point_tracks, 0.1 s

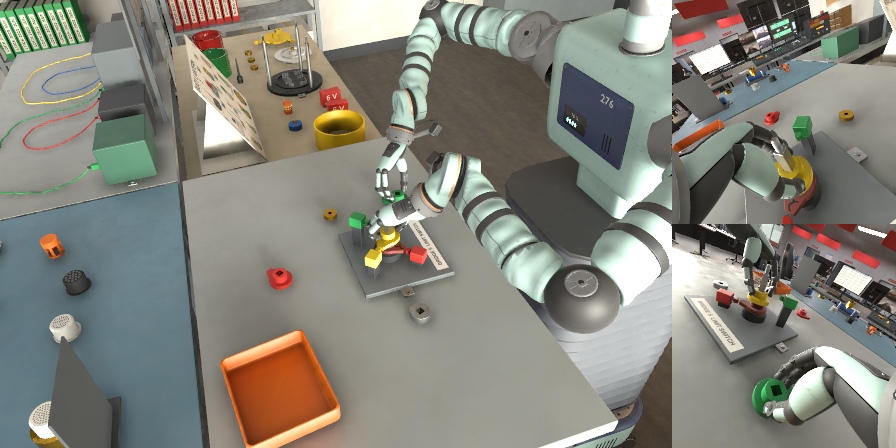R 141 -73 1193, 26 87 41, -81 43 -40, 26, tips 12 20 105, 20 59 106, 4 57 105. L 104 12 1019, -4 45 89, 96 -23 16, 29, tips 13 -19 105, 20 -61 105, 5 -61 105. Base. Camera 754, -7 -76 -65
0: (384.3, 143.0, 1.143)
1: (403.0, 187.5, 1.202)
2: (388.0, 195.4, 1.183)
3: (0.012, 0.020, 0.105)
4: (0.020, 0.059, 0.106)
5: (0.004, 0.057, 0.105)
10: (396.2, 199.2, 0.912)
11: (399.1, 226.2, 1.023)
12: (375.6, 232.0, 1.015)
13: (0.013, -0.019, 0.105)
14: (0.020, -0.061, 0.105)
15: (0.005, -0.061, 0.105)
base: (0.000, 0.000, 0.000)

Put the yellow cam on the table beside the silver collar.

0: (384.3, 142.6, 1.142)
1: (403.5, 186.9, 1.201)
2: (387.6, 195.4, 1.181)
3: (0.012, 0.018, 0.105)
4: (0.020, 0.061, 0.106)
5: (0.004, 0.060, 0.105)
10: (396.3, 199.4, 0.913)
11: (397.5, 226.7, 1.023)
12: (377.5, 231.8, 1.016)
13: (0.013, -0.020, 0.104)
14: (0.020, -0.057, 0.105)
15: (0.005, -0.057, 0.105)
